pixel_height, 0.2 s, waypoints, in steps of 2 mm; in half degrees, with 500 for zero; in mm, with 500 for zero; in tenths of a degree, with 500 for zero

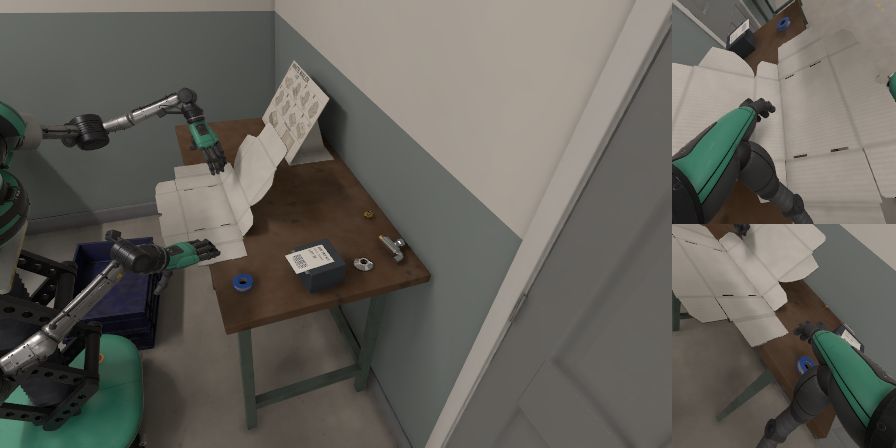R -322 816 778, 4 98 19, 58 -17 80, 96, tips 15 -36 106, 21 130 107, 4 130 108, -12 131 104, -31 125 83. L -394 792 1272, -7 100 6, -66 -9 75, 96, tips 15 34 109, 21 -128 109, 5 -128 110, -13 -128 107, -29 -120 89. Base. Camera 1771, 5 63 78, 100 -8 0

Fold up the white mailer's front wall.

R185257475501511495500t500500500i500500500m500500500r500500500l499500500 L203168486497507498500t500489508i500513510m499512510r500513510l501512510 B500500500
